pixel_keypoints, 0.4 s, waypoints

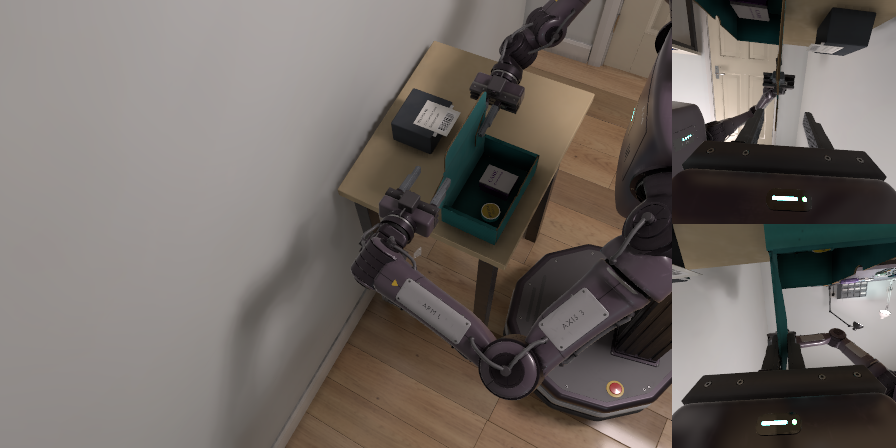R 315 -209 1377, -47 87 -15, 85 40 -35, 9. L 194 -92 1272, 53 -72 45, -85 -40 36, 56. Base. Camera 2184, -16 -44 -88

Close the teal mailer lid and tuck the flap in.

R663290501635355499644360502 L541516536554445534585466535 B500500500
